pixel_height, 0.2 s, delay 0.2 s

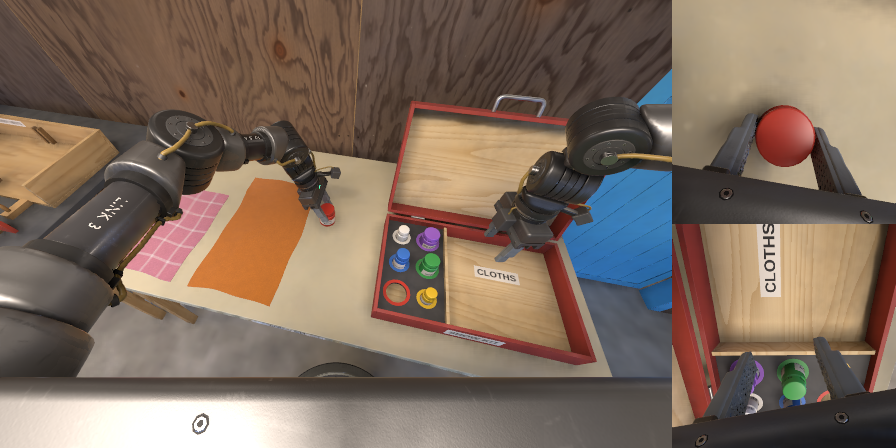R 368 493 299, 0 100 0, 0 0 -100, 57. L -30 624 503, 37 93 -8, -22 0 -98, 51. Base. Head 0 54. Camera 674, 0 81 59, 100 0 0

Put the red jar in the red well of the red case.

R495244181 L325200102500500500491 B500500500
